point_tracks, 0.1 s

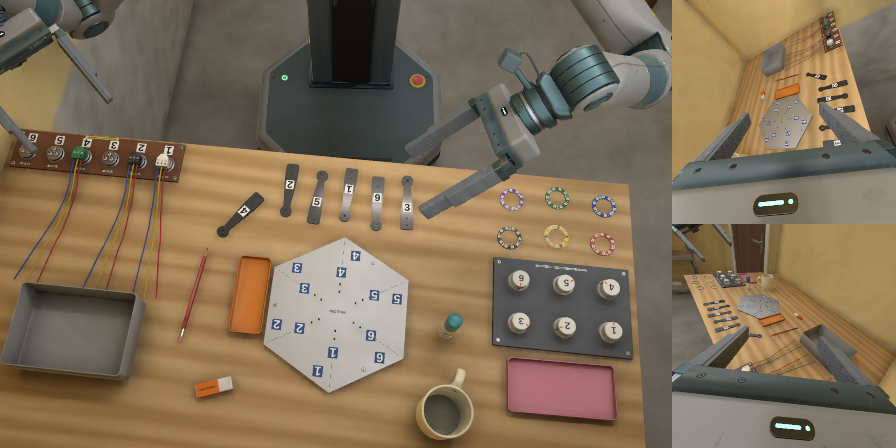R -420 -163 1000, 61 78 14, -73 62 -29, 128. L 129 -70 953, -78 48 40, -6 -70 71, 128. Camera 1108, 0 -36 -93
0: (15.1, 57.0, 0.983)
1: (106.4, 92.6, 1.021)
2: (26.4, 147.1, 0.979)
10: (491.7, 133.4, 0.905)
11: (413.6, 146.0, 1.005)
12: (429.5, 210.3, 0.900)

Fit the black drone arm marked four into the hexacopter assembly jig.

0: (15.0, 57.2, 0.983)
1: (106.3, 92.7, 1.021)
2: (26.3, 147.2, 0.978)
10: (464.0, 137.3, 0.909)
11: (397.3, 159.0, 1.007)
12: (395.5, 199.6, 0.923)
